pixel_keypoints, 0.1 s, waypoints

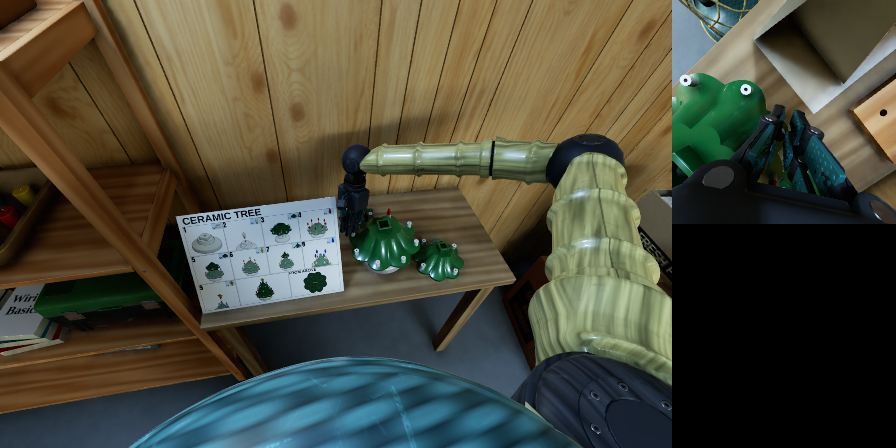R 43 10 960, -6 79 61, -69 -48 55, 11. Base. Head -19 49. Camera 847, 0 -65 -76

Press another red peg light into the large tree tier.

R516459509515509512510504505 B500500500 E501500
